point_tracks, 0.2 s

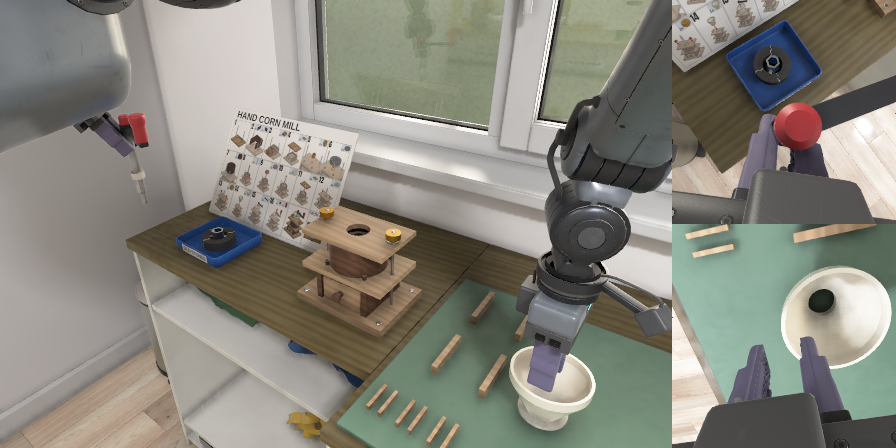R 258 177 583, 3 87 49, 62 -40 67, 28. L -428 -158 975, 59 67 45, 12 48 -87, 15. Base. Camera 1366, -3 -87 -49
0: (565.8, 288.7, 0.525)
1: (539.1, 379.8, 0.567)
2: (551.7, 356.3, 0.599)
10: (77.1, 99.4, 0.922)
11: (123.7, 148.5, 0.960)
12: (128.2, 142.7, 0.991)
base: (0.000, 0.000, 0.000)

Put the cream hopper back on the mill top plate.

0: (565.6, 289.4, 0.524)
1: (539.2, 380.4, 0.567)
2: (551.6, 356.7, 0.599)
10: (76.8, 98.9, 0.921)
11: (124.5, 146.6, 0.966)
12: (127.0, 143.4, 0.984)
